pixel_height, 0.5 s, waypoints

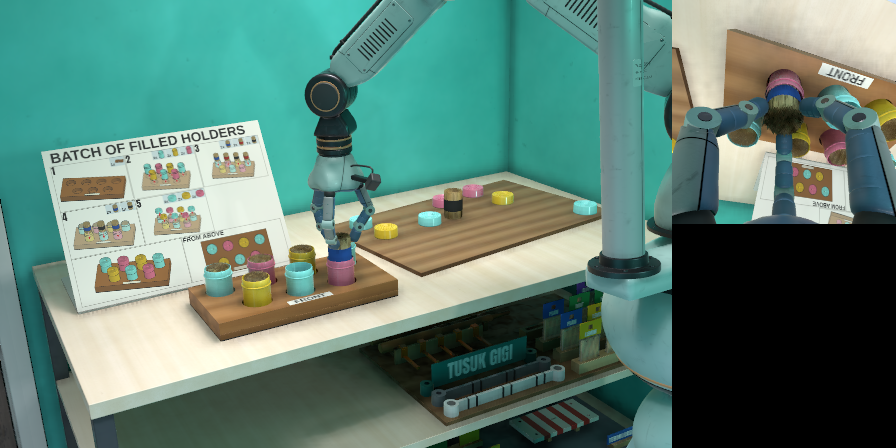R -20 487 1346, 0 100 1, -97 0 -22, 35, tips 0 -26 146, 22 13 146, -22 13 146. Base. Camera 602, -2 33 95, 100 5 0

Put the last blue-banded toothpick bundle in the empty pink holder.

R339248092499500501486t500512495i485492494m516491493 B500500500
